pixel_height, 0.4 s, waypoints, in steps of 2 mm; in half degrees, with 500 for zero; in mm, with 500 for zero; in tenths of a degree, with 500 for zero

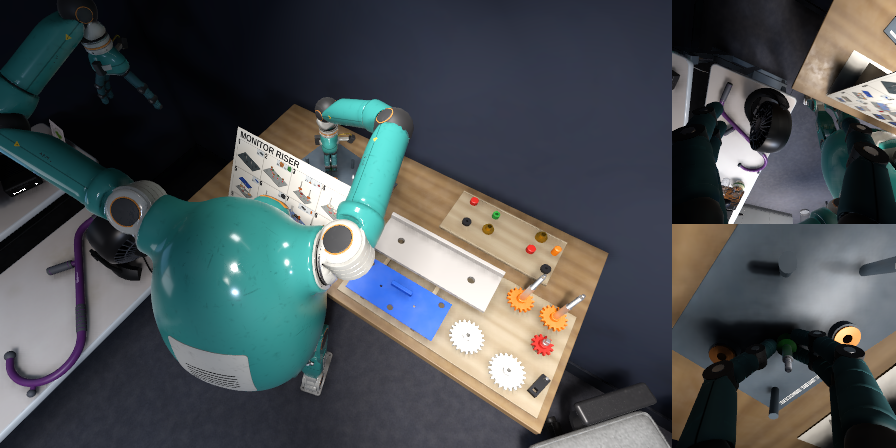R -47 1009 887, 1 100 -2, 5 -2 -100, 15, tips 0 -16 145, 12 15 146, -12 16 146. L -556 660 814, 0 100 -1, 97 -1 -25, 126, tips 0 75 145, 12 -74 147, -12 -74 147. Base. Camera 1876, -2 84 54, 100 3 0

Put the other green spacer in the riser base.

R330163434500500500508t500496500i500504500m500503500 B500500500
